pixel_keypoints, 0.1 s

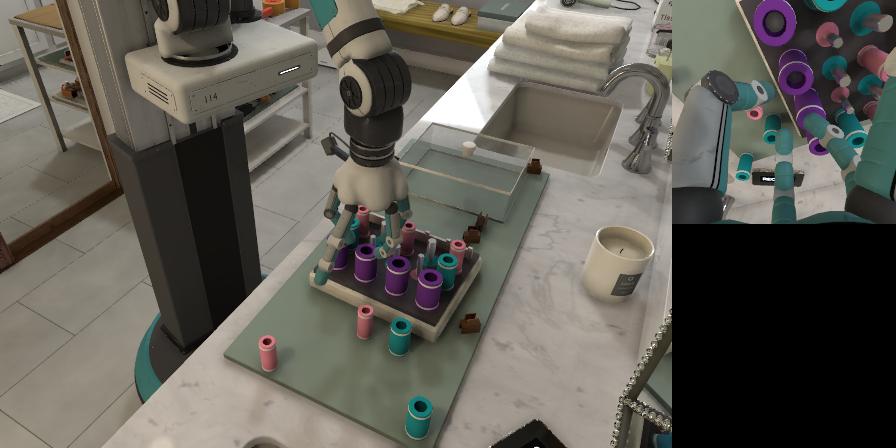R 49 24 808, 0 77 64, 95 20 -24, 39, tips 0 -27 147, 112 -36 130, 16 22 147, -16 22 147, -111 -36 130. Base. Camera 672, 0 -78 -62

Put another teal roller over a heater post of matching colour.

R546462451520553457562569453t500500499i501499499m500500500r500500500l498499498
